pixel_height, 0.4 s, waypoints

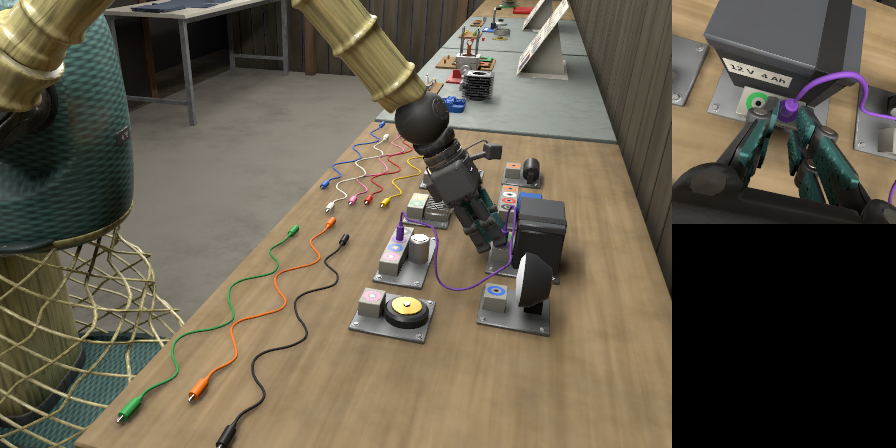R 262 456 890, 53 83 -16, -31 2 -95, 22. Base. Camera 501, 0 44 90, 100 0 0

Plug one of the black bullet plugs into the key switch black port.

R485222065500500499508 B500500501
